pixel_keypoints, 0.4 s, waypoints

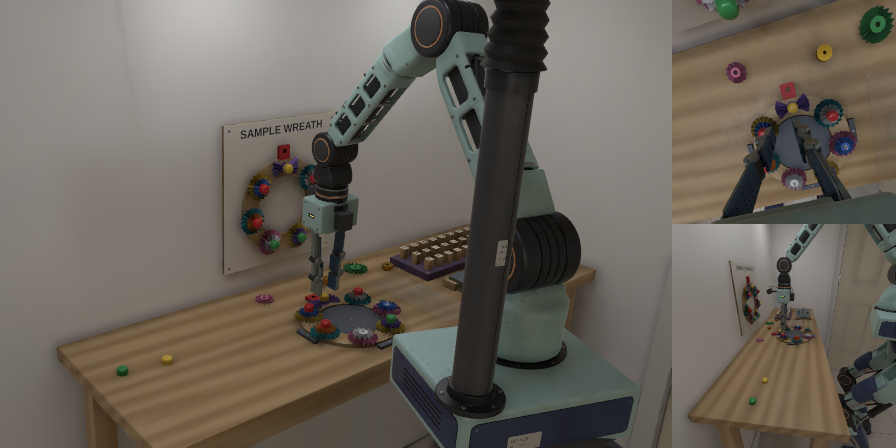R -22 116 1502, -7 93 37, 76 -19 62, 32. Base. Camera 1490, 5 -94 -35

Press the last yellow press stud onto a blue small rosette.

R429522442416614442439603443
